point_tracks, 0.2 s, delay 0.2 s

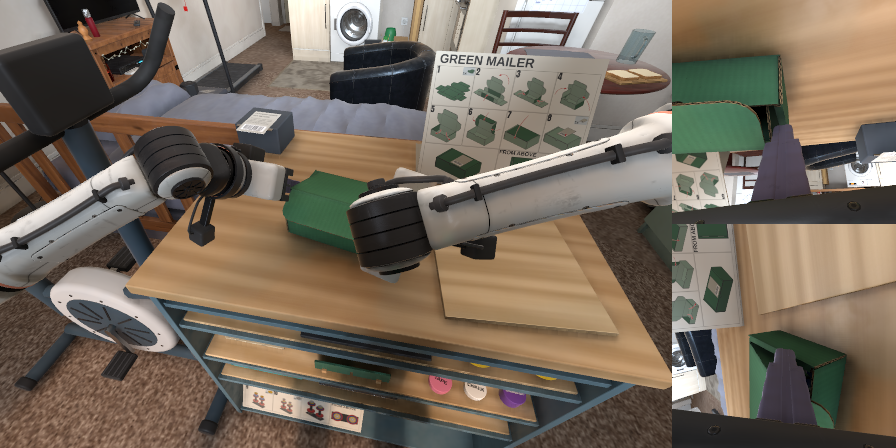R 114 -2 504, 27 -3 96, -34 93 12, 0. L -82 -70 565, 35 -2 94, -92 -20 34, 0. Base. Head 5 44. Camera 430, 0 -72 -69
0: (398.5, 223.9, 0.389)
1: (405.4, 216.1, 0.503)
2: (401.0, 227.3, 0.505)
10: (252.5, 178.0, 0.453)
11: (286.8, 184.9, 0.568)
12: (296.1, 186.6, 0.562)
base: (0.000, 0.000, 0.000)
head: (0.089, 0.766)

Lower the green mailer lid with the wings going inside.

0: (409.7, 226.9, 0.385)
1: (413.3, 217.8, 0.500)
2: (408.7, 229.3, 0.502)
10: (246.3, 178.5, 0.460)
11: (282.6, 186.3, 0.575)
12: (291.7, 188.0, 0.568)
